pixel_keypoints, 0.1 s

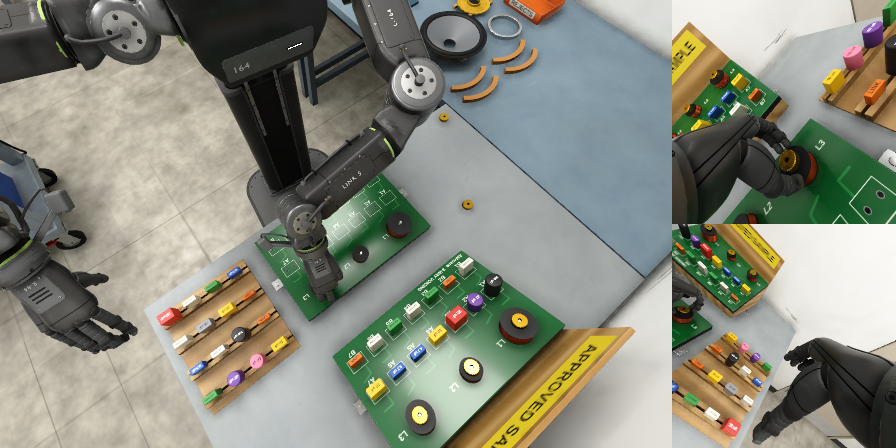R -330 121 450, 2 35 94, 60 74 -29, 81, tips 13 -10 103, 18 89 104, 3 90 105, -11 90 102, -24 88 86. L -35 129 660, 0 33 94, -43 -85 30, 37, tips 13 -15 104, 20 -64 105, 5 -65 105, -9 -35 51, -18 -34 46. Base. Camera 702, -2 -35 -94

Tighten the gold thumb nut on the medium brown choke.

R204604501t500500500 L479570497475574494490599499t500500500i500501501m501501501r500501504l501500502 B500500500
